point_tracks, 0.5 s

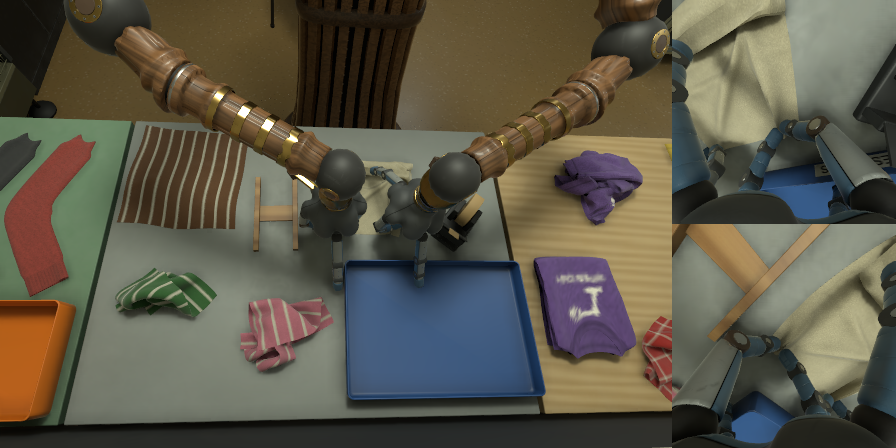R -12 4 843, -6 29 95, 99 -8 9, 4, tips 0 -20 178, 143 0 159, 0 3 173, -144 0 159. L 137 4 851, -20 28 94, 92 -27 28, 0, tips 0 4 175, 139 0 161, 0 -15 178, -144 0 159. Base. Camera 800, 7 -37 -93
0: (333.2, 207.6, 0.729)
1: (325.1, 224.9, 0.842)
2: (335.1, 224.1, 0.844)
3: (0.000, -0.020, 0.178)
4: (0.143, 0.000, 0.159)
5: (0.000, 0.003, 0.173)
6: (-0.144, 0.000, 0.159)
10: (413.0, 208.3, 0.738)
11: (396.1, 223.4, 0.854)
12: (388.7, 225.6, 0.848)
13: (0.000, 0.004, 0.175)
14: (0.139, 0.000, 0.161)
15: (0.000, -0.015, 0.178)
16: (-0.144, 0.000, 0.159)
base: (0.000, 0.000, 0.000)

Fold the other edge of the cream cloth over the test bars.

0: (333.8, 206.3, 0.724)
1: (326.0, 223.8, 0.838)
2: (335.5, 223.1, 0.840)
3: (0.000, -0.021, 0.178)
5: (0.000, 0.001, 0.172)
6: (-0.143, 0.000, 0.159)
10: (413.6, 206.9, 0.735)
11: (396.6, 222.2, 0.850)
12: (389.0, 224.5, 0.844)
13: (0.000, 0.001, 0.173)
14: (0.140, 0.000, 0.160)
15: (0.000, -0.012, 0.176)
16: (-0.147, 0.000, 0.157)
